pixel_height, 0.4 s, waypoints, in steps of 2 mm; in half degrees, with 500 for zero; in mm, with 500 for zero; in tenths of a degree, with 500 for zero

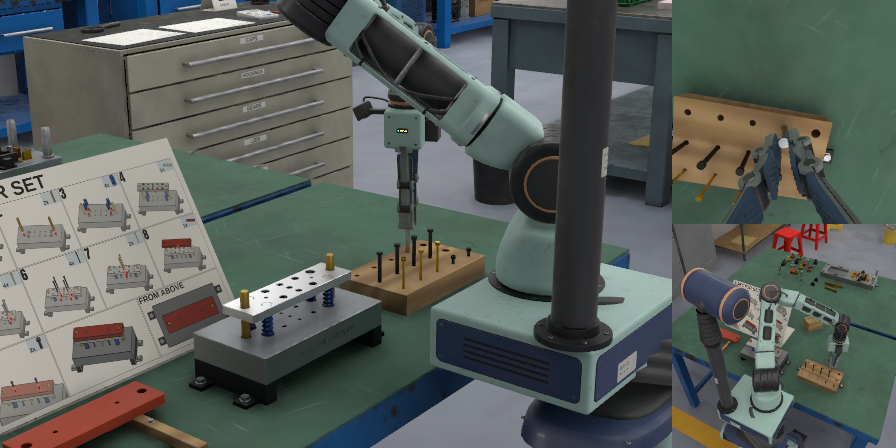R 109 565 1739, 0 100 0, 25 0 97, 11. Base. Camera 1484, 0 32 95, 100 1 0

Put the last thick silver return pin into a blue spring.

R404182488500500500489 B500500500
